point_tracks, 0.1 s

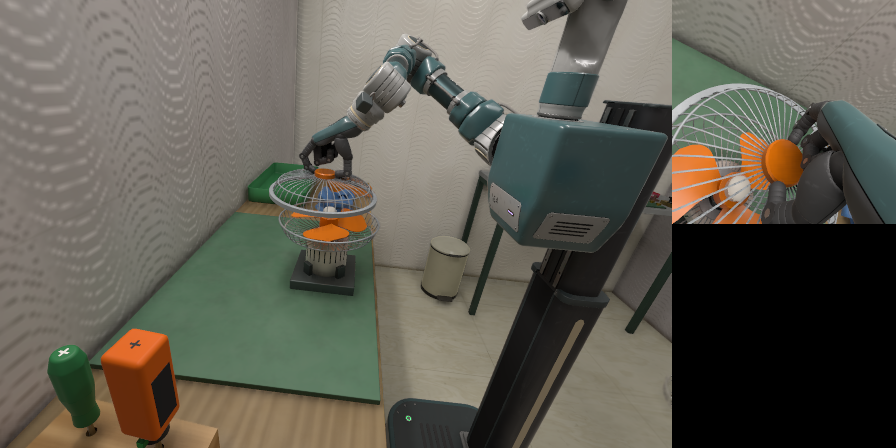R -23 -106 710, -10 91 41, -95 -21 24, 26, tips 17 19 107, 16 76 108, 6 45 63, -10 43 56, -22 42 51. Base. Camera 464, 8 -91 -42
0: (329.6, 120.5, 0.660)
1: (334.5, 177.8, 0.704)
2: (315.2, 174.2, 0.715)
3: (0.017, 0.019, 0.107)
4: (0.016, 0.076, 0.108)
5: (0.006, 0.045, 0.063)
6: (-0.010, 0.043, 0.056)
7: (-0.022, 0.042, 0.051)
base: (0.000, 0.000, 0.000)

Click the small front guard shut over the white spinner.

0: (335.0, 133.3, 0.657)
1: (336.6, 189.4, 0.703)
2: (323.6, 187.0, 0.710)
3: (0.017, 0.032, 0.103)
4: (0.018, 0.064, 0.105)
7: (-0.021, 0.042, 0.051)
